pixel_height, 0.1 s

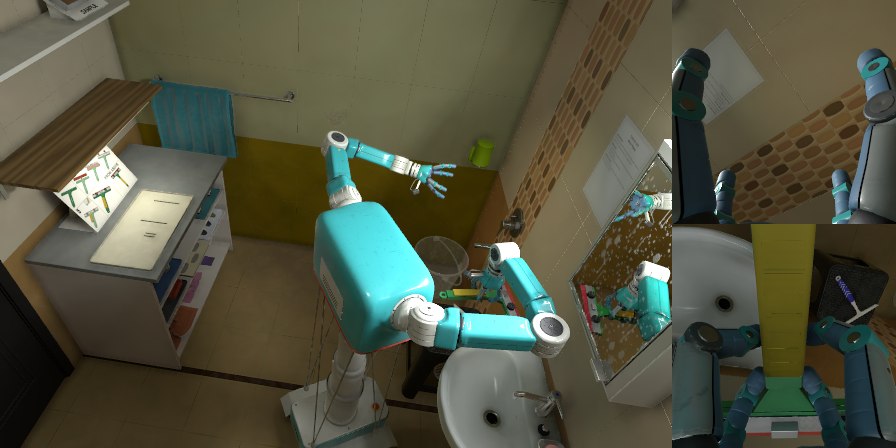R 598 1152 918, 0 100 1, 68 0 73, 38, tips 0 -26 121, 25 0 122, 0 26 122, -26 0 121. L 537 1036 1407, 91 4 -41, -10 99 -12, 126, tips 0 73 123, 73 0 123, 0 -73 123, -73 0 123. Base. Camera 1541, 5 68 73, 100 -7 0

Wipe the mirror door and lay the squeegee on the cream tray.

R482294390500500500485t500528484i462496475m498460470r541497466 L446181505t500500500i500500500m500500500r500500500 B500500498
